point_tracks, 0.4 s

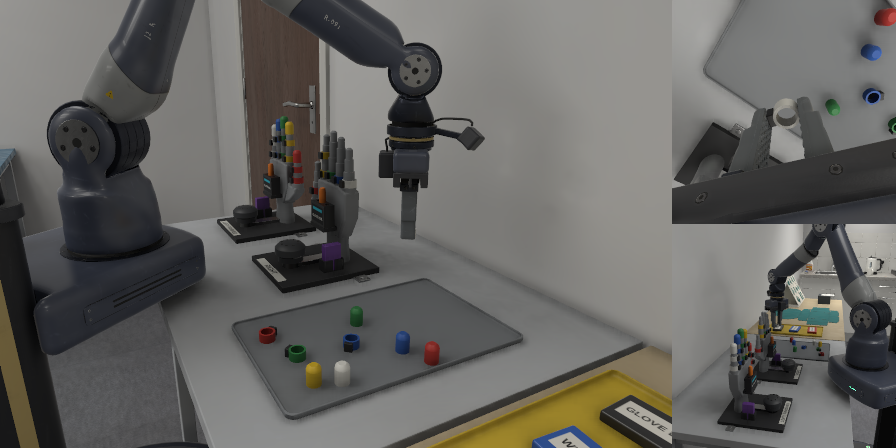R 108 5 720, 1 95 30, -14 30 -94, 27. Base. Camera 362, 0 -95 -30
0: (410.1, 145.9, 0.684)
1: (406.9, 221.5, 0.742)
2: (407.1, 231.1, 0.698)
base: (0.000, 0.000, 0.000)

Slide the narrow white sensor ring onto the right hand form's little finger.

0: (396.4, 116.6, 0.703)
1: (386.6, 193.3, 0.757)
2: (401.4, 199.2, 0.722)
